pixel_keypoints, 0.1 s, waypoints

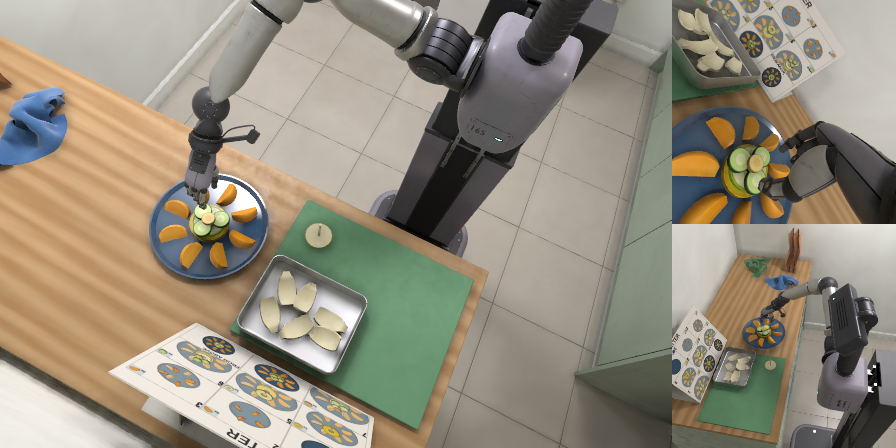R -271 -62 993, -11 44 89, -29 84 -45, 26, tips 13 13 105, 13 66 106, 5 36 62, -8 34 56. Base. Camera 1016, 10 -42 -90

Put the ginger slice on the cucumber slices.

R379371504390410502383432505t500500500i500500500m500500500r500500500 B500500500
